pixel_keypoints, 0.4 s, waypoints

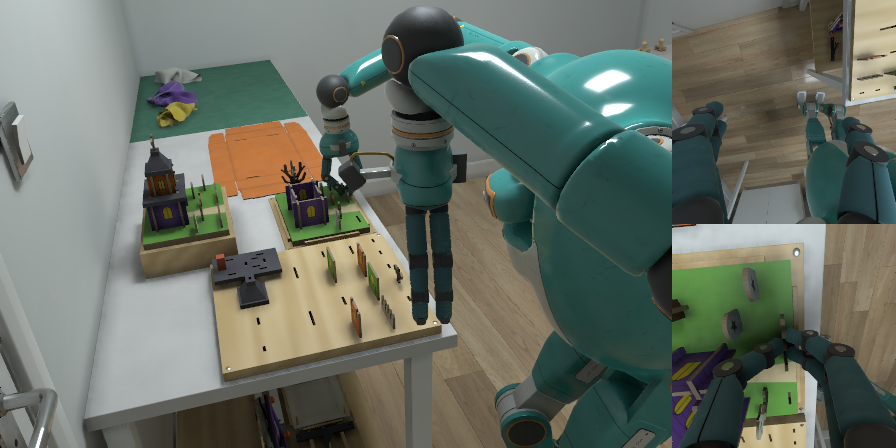R 19 -84 1417, 11 87 48, 97 -20 13, 0, tips 0 -8 145, 12 8 146, -12 9 146. L 94 47 650, 7 87 48, 1 -48 88, 126, tips 0 75 145, 12 -74 147, -12 -74 147. Base. Camera 631, -7 -88 -48

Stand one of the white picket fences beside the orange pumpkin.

R502375500502448500513444501t500495500i500505500m500505500 L585410499578513499595624498 B500500500
